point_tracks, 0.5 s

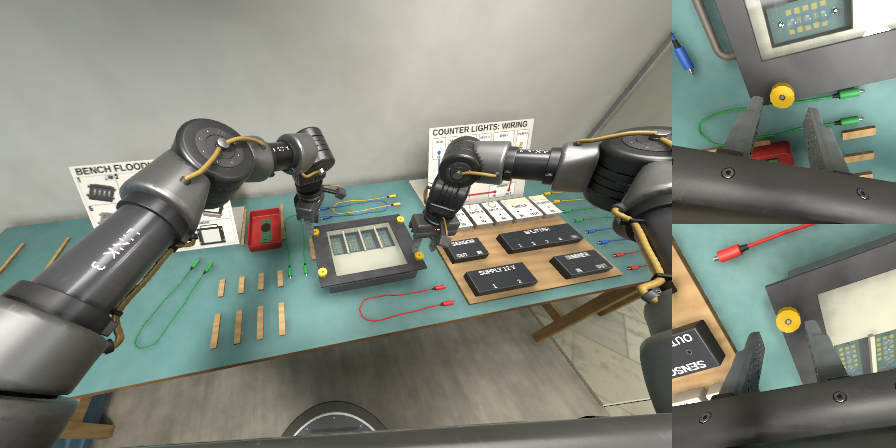R 252 67 701, 0 67 74, -99 7 -7, 40. L -71 4 758, 0 67 74, -26 71 -65, 40. Base. Camera 1534, 0 -67 -74
0: (435.5, 217.5, 0.612)
1: (432.9, 245.4, 0.703)
2: (412.5, 247.1, 0.699)
10: (309.2, 194.9, 0.670)
11: (309.0, 231.3, 0.739)
12: (315.2, 217.4, 0.778)
base: (0.000, 0.000, 0.000)

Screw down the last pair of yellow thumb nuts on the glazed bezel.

0: (462.8, 196.3, 0.613)
1: (456.6, 226.9, 0.704)
2: (436.4, 228.5, 0.700)
10: (279.4, 195.0, 0.617)
11: (282.1, 234.3, 0.686)
12: (290.2, 219.3, 0.725)
